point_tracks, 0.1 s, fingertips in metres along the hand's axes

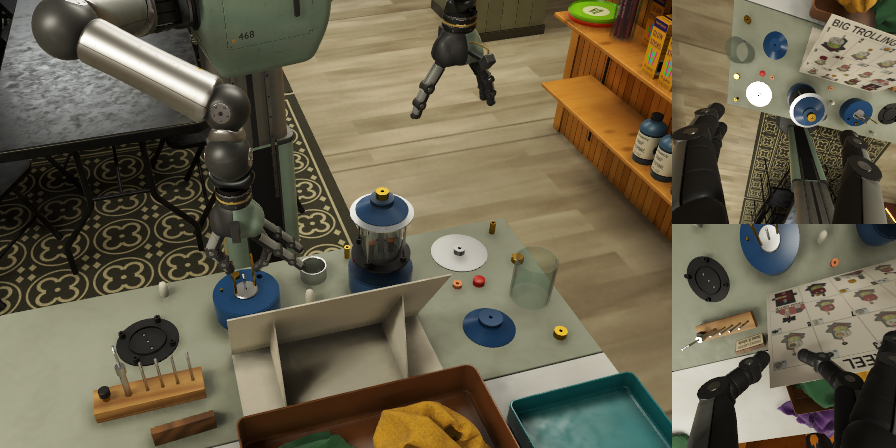R -167 74 1240, 1 78 63, 100 -7 6, 32, tips 0 -26 145, 23 103 129, 0 24 146, -23 103 129. L 218 -231 1296, 2 78 63, -90 29 -32, 126, tips 0 76 145, 23 -74 147, 0 -74 147, -23 -102 129. Base. Camera 1146, -2 -78 -63
0: (235.3, 211.7, 1.165)
1: (228.0, 265.1, 1.239)
2: (256.6, 263.0, 1.242)
3 thumb: (0.000, -0.026, 0.145)
4 index: (0.023, 0.103, 0.129)
5 middle: (0.000, 0.024, 0.146)
6 ring: (-0.023, 0.103, 0.129)
10: (456.3, 40.5, 1.220)
11: (417.0, 109.5, 1.273)
12: (482.8, 91.8, 1.320)
13 thumb: (0.000, 0.076, 0.145)
14 index: (0.023, -0.074, 0.147)
15 middle: (0.000, -0.074, 0.147)
16 ring: (-0.023, -0.102, 0.129)
base: (0.000, 0.000, 0.000)

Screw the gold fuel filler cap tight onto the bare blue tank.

0: (236.2, 211.2, 1.165)
1: (228.8, 264.6, 1.239)
2: (257.6, 262.6, 1.242)
3 thumb: (0.000, -0.025, 0.145)
10: (457.3, 40.5, 1.221)
11: (418.0, 109.4, 1.273)
12: (483.6, 91.8, 1.320)
16 ring: (-0.023, -0.102, 0.130)
base: (0.000, -0.004, -0.007)
